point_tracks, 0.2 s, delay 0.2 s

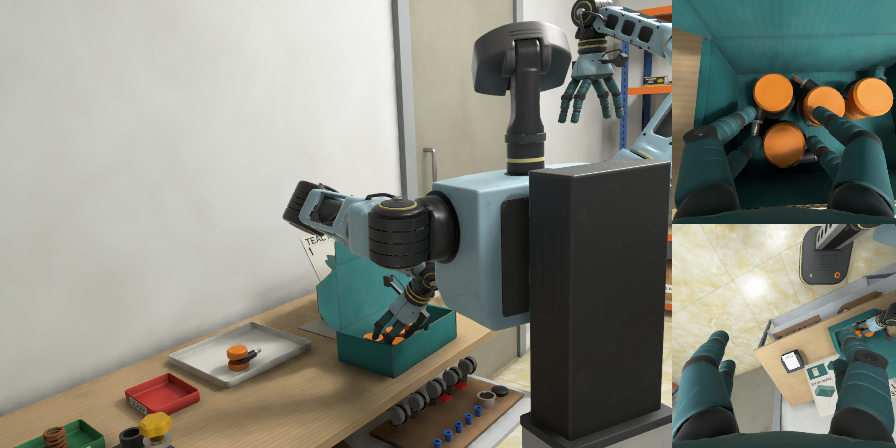R 576 -246 1303, 7 98 20, -92 14 -36, 112, tips 19 -66 131, 19 66 131, -19 66 131, -19 -66 131. L 133 265 1372, -34 75 57, 70 -20 68, 58, tips 19 37 131, 19 -37 131, -19 -34 131, -19 34 131. Base. Camera 607, -7 -98 -20
0: (591.0, 59.0, 1.279)
1: (612.2, 111.8, 1.327)
2: (567.6, 116.2, 1.280)
3: (0.019, -0.066, 0.131)
4: (0.019, 0.066, 0.131)
5: (-0.019, 0.066, 0.131)
6: (-0.019, -0.066, 0.131)
10: (412.0, 300.5, 1.303)
11: (401.2, 329.1, 1.398)
12: (380.2, 340.0, 1.345)
13: (0.019, 0.037, 0.131)
14: (0.019, -0.037, 0.131)
15: (-0.019, -0.034, 0.131)
16: (-0.019, 0.034, 0.131)
base: (0.000, 0.000, 0.000)

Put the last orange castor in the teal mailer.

0: (591.0, 59.0, 1.279)
1: (612.1, 111.8, 1.327)
2: (567.5, 116.3, 1.280)
10: (411.8, 295.4, 1.300)
11: (401.0, 324.3, 1.395)
12: (379.9, 335.1, 1.341)
15: (-0.019, -0.038, 0.131)
16: (-0.019, 0.037, 0.132)
